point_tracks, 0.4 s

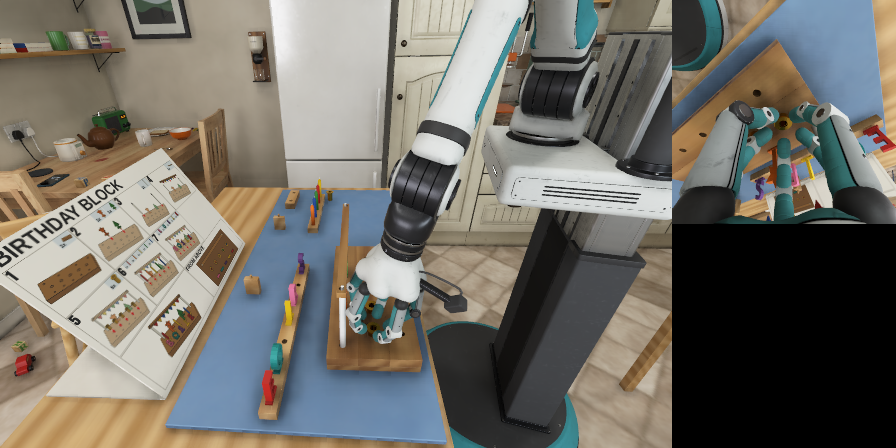R 63 161 523, -19 84 51, -98 -19 -5, 31, tips 0 -24 147, 23 -7 147, 13 19 147, -14 19 147, -22 -7 147. Base. Camera 473, -2 -86 -51
0: (393.4, 264.2, 0.462)
1: (388.2, 322.8, 0.524)
2: (358.0, 317.5, 0.522)
3: (0.000, -0.024, 0.147)
4: (0.023, -0.007, 0.147)
5: (0.013, 0.019, 0.147)
6: (-0.014, 0.019, 0.147)
7: (-0.022, -0.007, 0.147)
base: (0.000, 0.000, 0.000)

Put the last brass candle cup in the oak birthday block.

0: (401.3, 236.4, 0.492)
1: (395.9, 295.6, 0.553)
2: (367.1, 290.7, 0.550)
4: (0.023, -0.008, 0.147)
5: (0.014, 0.019, 0.147)
7: (-0.023, -0.008, 0.147)
